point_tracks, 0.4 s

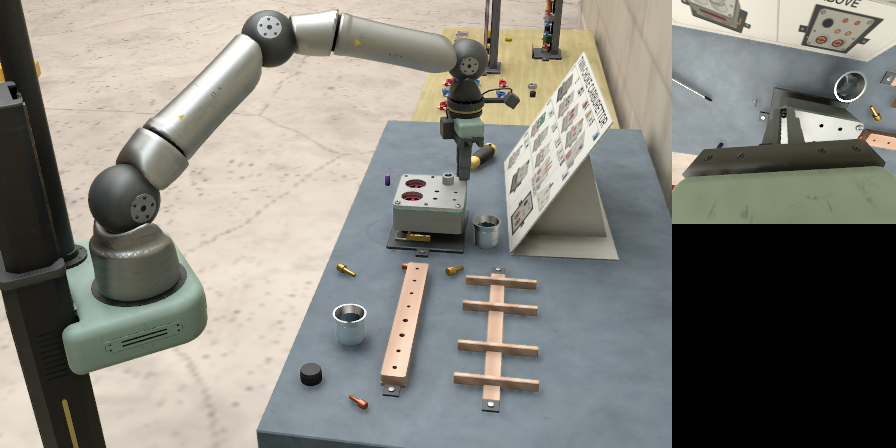R 249 -101 1551, 4 88 46, 9 46 -88, 8. Base. Camera 746, -4 -88 -47
0: (464.2, 113.0, 1.496)
1: (460.6, 168.4, 1.564)
2: (463.9, 174.1, 1.539)
base: (0.000, 0.000, 0.000)

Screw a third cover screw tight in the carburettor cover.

0: (463.9, 112.4, 1.496)
1: (459.6, 166.7, 1.569)
2: (464.3, 174.6, 1.535)
